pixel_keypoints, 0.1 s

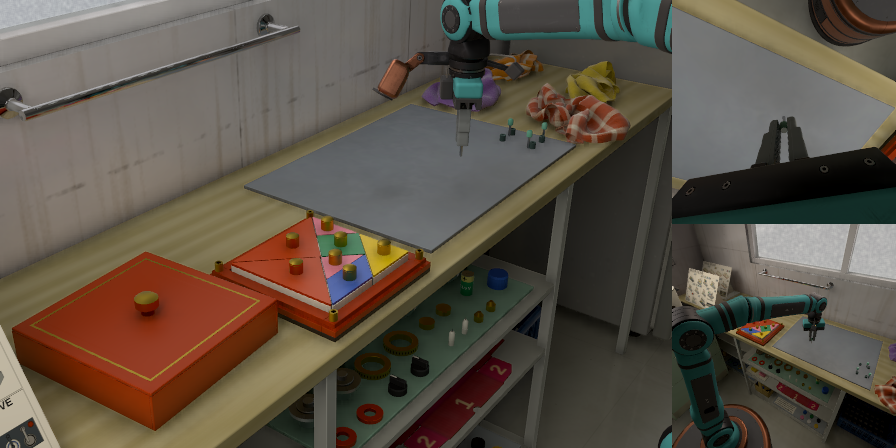R 231 -159 1591, 0 89 46, -3 46 -89, 11. Base. Camera 1507, 1 -89 -46

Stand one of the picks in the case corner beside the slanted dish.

R615292461609387459610393465 B500500500
